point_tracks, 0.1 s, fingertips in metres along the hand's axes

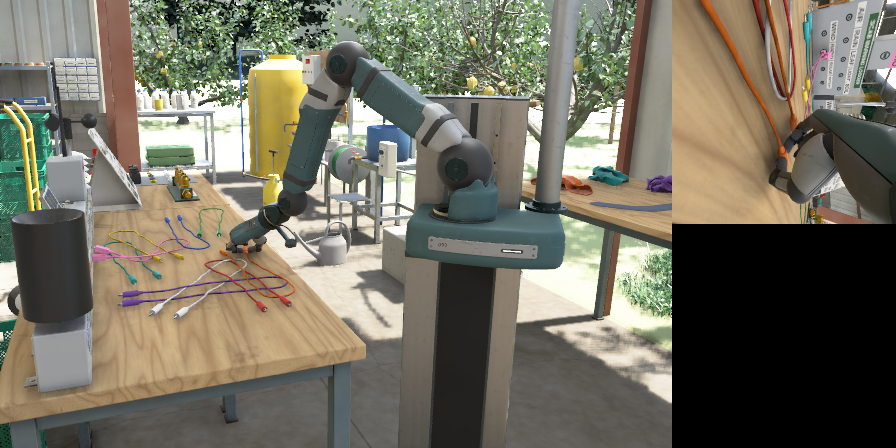R -244 74 1601, -14 55 82, -98 4 -20, 2, tips 18 34 105, 19 59 107, 6 44 69. Base. Camera 482, 1 -97 -25
0: (244.9, 226.3, 1.503)
1: (248.2, 250.5, 1.604)
2: (240.0, 250.9, 1.599)
3 thumb: (0.018, 0.034, 0.105)
4 index: (0.019, 0.059, 0.107)
5 middle: (0.006, 0.044, 0.069)
base: (0.000, 0.000, 0.000)

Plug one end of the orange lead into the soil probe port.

0: (245.1, 225.9, 1.503)
1: (248.2, 250.1, 1.604)
2: (240.7, 250.5, 1.600)
3 thumb: (0.018, 0.040, 0.103)
4 index: (0.020, 0.051, 0.104)
5 middle: (0.006, 0.044, 0.066)
